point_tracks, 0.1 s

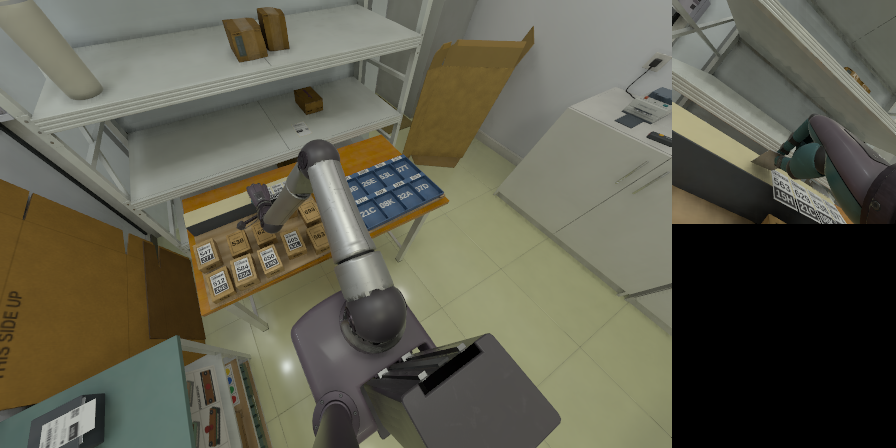R -348 -126 954, -34 -12 93, -34 -91 -24, 0, tips 15 41 125, 17 52 126, 6 43 69, -10 41 61, -21 40 55. Base. Camera 1619, 0 -56 -83
0: (253.4, 193.3, 0.842)
1: (254.4, 195.7, 0.957)
2: (252.4, 191.2, 0.952)
3: (0.015, 0.041, 0.125)
4: (0.017, 0.052, 0.126)
5: (0.006, 0.043, 0.069)
6: (-0.010, 0.041, 0.061)
7: (-0.021, 0.040, 0.055)
base: (0.000, 0.000, 0.000)

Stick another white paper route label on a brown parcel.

0: (260.2, 188.8, 0.822)
1: (260.8, 192.4, 0.937)
2: (258.8, 187.9, 0.932)
3: (0.015, 0.046, 0.123)
4: (0.018, 0.046, 0.124)
6: (-0.010, 0.041, 0.062)
